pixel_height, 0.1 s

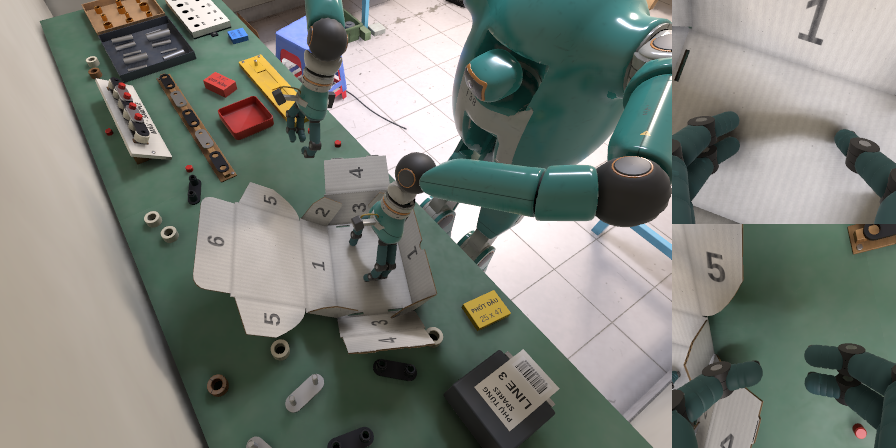R -82 616 639, -28 94 -20, -40 7 91, 30, tips 0 -24 130, 12 23 131, -12 23 131. L 55 729 422, -35 92 -19, -38 5 92, 78, tips 0 51 145, 12 -44 147, -12 -45 146. Base. Camera 751, 0 82 57, 100 1 0

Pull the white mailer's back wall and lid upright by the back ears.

R304149152503511499501t500500499i500500500m500500500 L365263018501506495484t500489500i500503500m500505500 B500500500
